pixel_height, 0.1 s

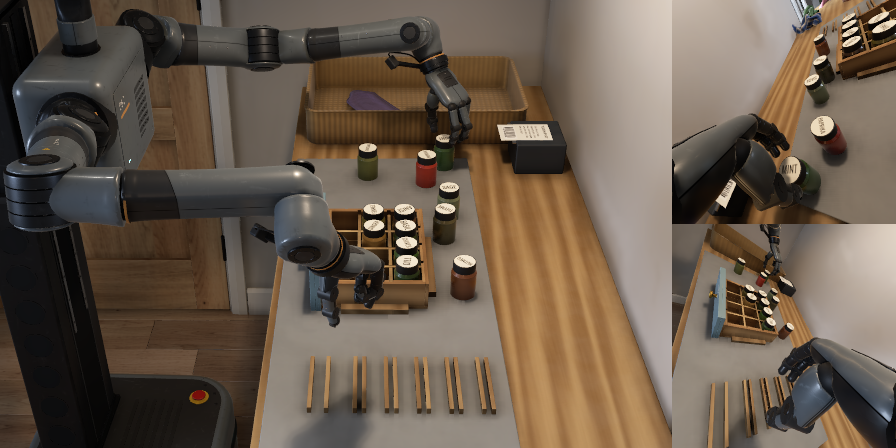R 5 850 1078, 1 100 0, 67 0 74, 49, tips 17 14 124, 27 79 125, 6 79 125, -13 40 67. L 223 935 1796, 0 100 0, -62 0 79, 51, tips 16 -13 123, 27 -80 125, 6 -81 125, -13 -40 67. Camera 1034, -1 55 84, 100 2 0

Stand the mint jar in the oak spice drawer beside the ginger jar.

R348305184500500500501t500499500i500500500m500500500r500500499 L444137084500500500501t500501500i500499500m500499500r500500499
